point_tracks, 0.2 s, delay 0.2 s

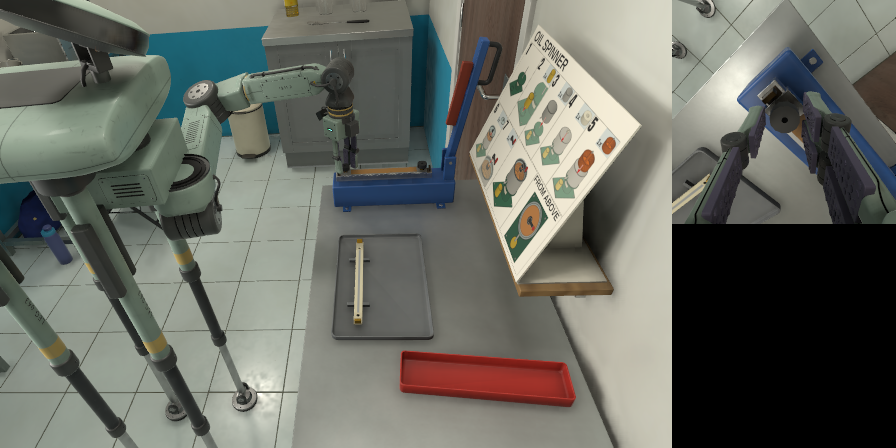R 24 -166 1235, 8 77 63, 70 -49 51, 33. Base. Camera 778, -8 -77 -63
0: (340.7, 122.5, 1.159)
1: (337.1, 166.5, 1.221)
2: (350.4, 158.3, 1.248)
base: (0.000, 0.000, 0.000)

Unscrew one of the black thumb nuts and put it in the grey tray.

0: (340.7, 122.6, 1.159)
1: (334.2, 162.5, 1.239)
2: (353.3, 162.4, 1.232)
